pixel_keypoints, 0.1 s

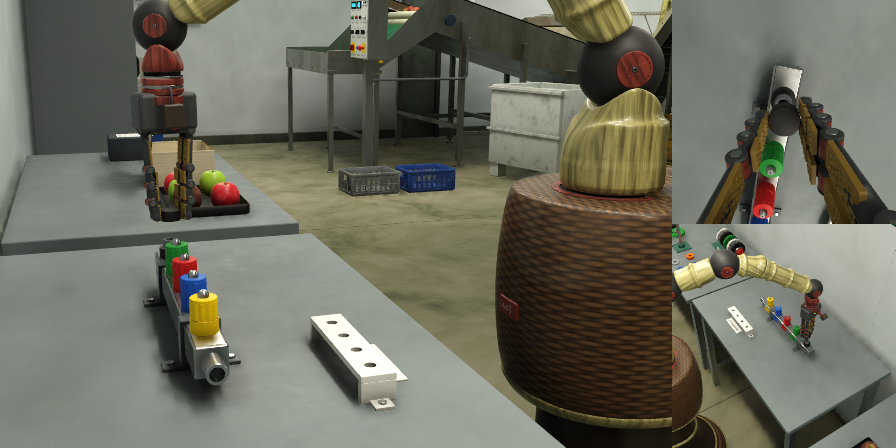R -265 -27 1292, 1 97 23, 86 -12 50, 32. Camera 1242, 0 -97 -23

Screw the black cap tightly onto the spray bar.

R329366501320480503345476499
